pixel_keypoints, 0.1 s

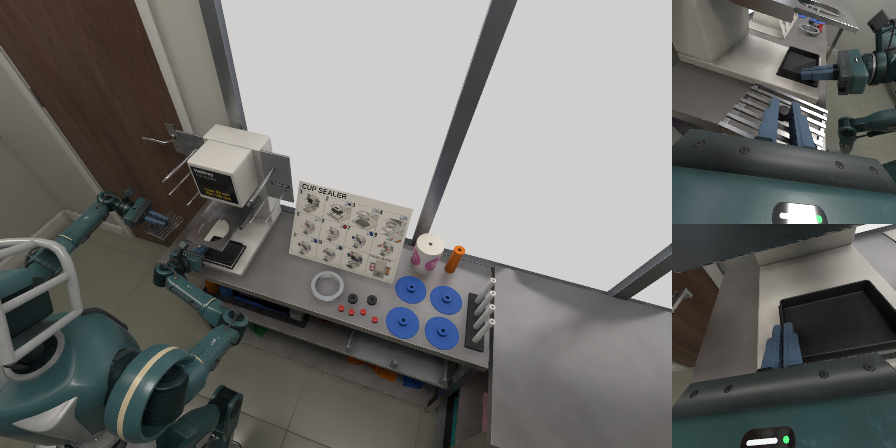R -502 91 1270, 28 -36 89, 95 24 -20, 2. L -662 -9 1280, 91 36 18, -17 75 -64, 15. Base. Camera 1077, 3 -64 -76

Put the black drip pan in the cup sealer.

R347559500367535499370536501 L297478500327498503330492496 B500500500
